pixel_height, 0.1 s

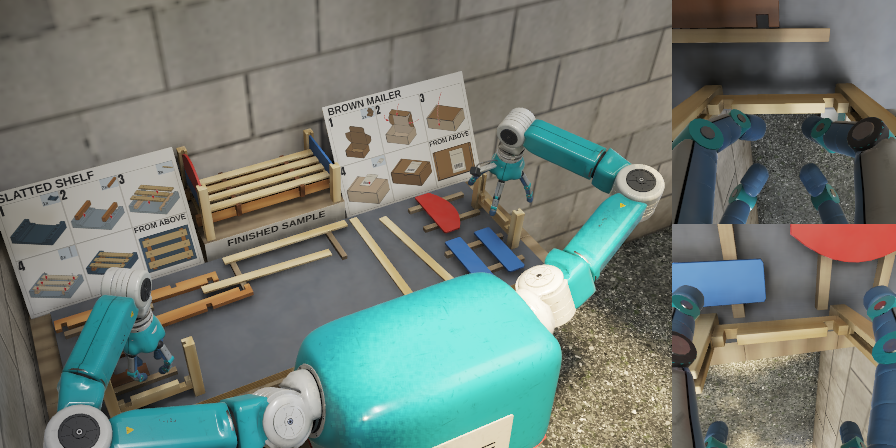R 385 1137 1416, -1 98 20, 38 -18 91, 126, tips 0 -73 123, 72 0 123, 0 72 123, -72 0 123. L -375 1136 892, 1 100 0, 35 -1 94, 37, tips 0 25 123, 26 0 123, 0 -25 123, -25 0 123. Base. Camera 1293, -1 66 75, 100 2 0

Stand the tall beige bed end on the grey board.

Rm500500500 L149365154500500500501i501500500m500500500r500500500 B500500500
